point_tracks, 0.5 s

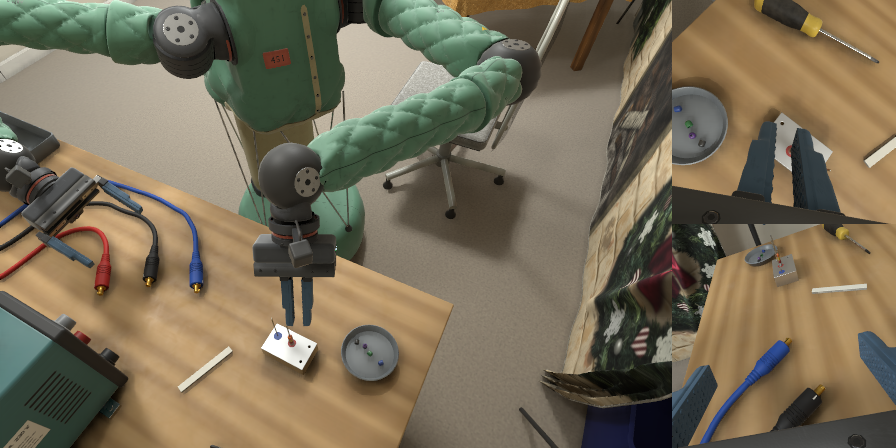R -386 16 732, 83 55 6, -46 75 -46, 110. L -55 135 627, 1 95 31, -100 0 5, 14. Camera 704, -4 -61 -79
0: (49.4, 193.4, 0.725)
1: (136.2, 204.4, 0.762)
2: (82.6, 262.3, 0.702)
10: (294.1, 238.3, 0.590)
11: (286.3, 314.6, 0.628)
12: (309.1, 315.0, 0.626)

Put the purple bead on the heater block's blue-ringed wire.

0: (49.4, 193.4, 0.725)
1: (136.2, 204.4, 0.763)
2: (82.5, 262.2, 0.702)
10: (325.1, 250.7, 0.610)
11: (330.5, 325.1, 0.646)
12: (351.6, 318.8, 0.651)
